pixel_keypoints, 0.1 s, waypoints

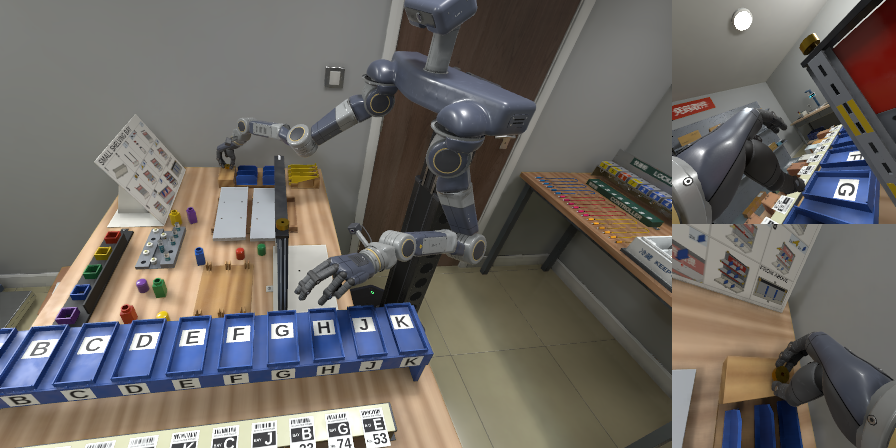R -491 -264 1471, -10 78 61, -93 -29 23, 20, tips 15 28 124, 24 63 125, 6 63 125, -10 41 57, -20 38 57. L -47 151 681, -68 73 -2, 37 37 85, 83, tips 15 3 124, 24 -93 126, 6 -97 125, -10 -41 66, -21 -39 60. Base. Camera 1610, 10 -79 -61

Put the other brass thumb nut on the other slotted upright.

R383363470389403474385402470t501515496i499492497m500492497r500500499l501500500 L513541506481608488467598522t500484500i500515500m500515500r500500500l500500499 B500500500
